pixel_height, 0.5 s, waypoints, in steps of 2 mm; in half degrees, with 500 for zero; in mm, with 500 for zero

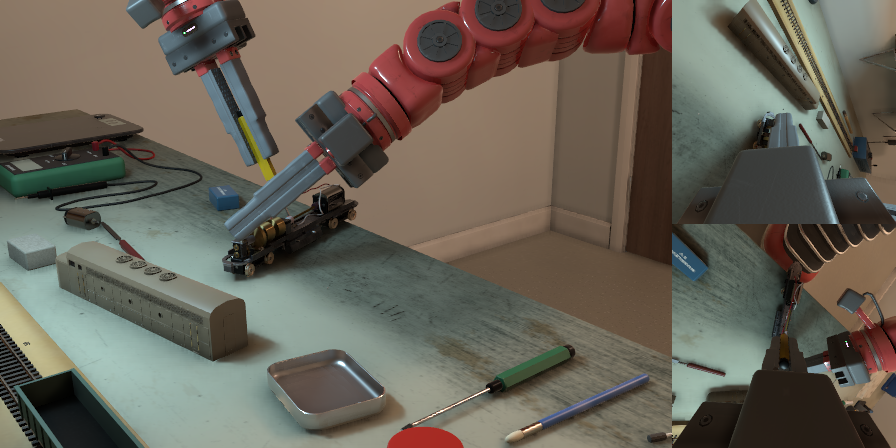R -81 195 805, 39 90 -20, 82 -44 -37, 10. L -91 240 711, -77 57 -28, -61 -78 11, 0. Camera 1140, -1 32 95, 100 3 0

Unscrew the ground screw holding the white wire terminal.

R256146473500500500491 L241225449500500500500
